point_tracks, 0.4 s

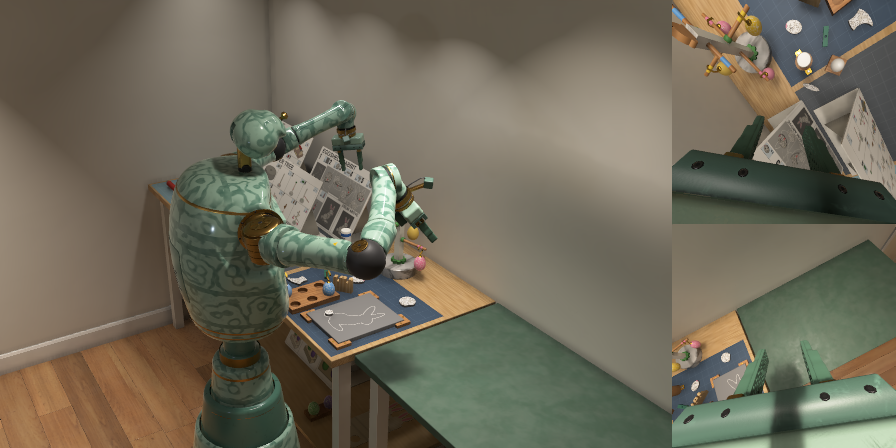R 247 24 2042, 58 65 50, 27 42 -87, 46. L 59 -208 2781, 16 89 42, -96 3 29, 54. Base. Camera 1368, 0 -90 -43
0: (403.1, 202.3, 1.983)
1: (422.5, 226.7, 2.071)
2: (431.8, 237.2, 2.014)
10: (346.3, 134.9, 2.731)
11: (341.5, 166.4, 2.792)
12: (361.0, 165.4, 2.771)
base: (0.000, 0.000, 0.000)

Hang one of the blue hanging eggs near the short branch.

0: (403.1, 202.4, 1.982)
1: (422.6, 226.7, 2.070)
2: (431.8, 237.2, 2.013)
10: (341.7, 151.8, 2.701)
11: (335.4, 181.5, 2.772)
12: (353.0, 184.4, 2.735)
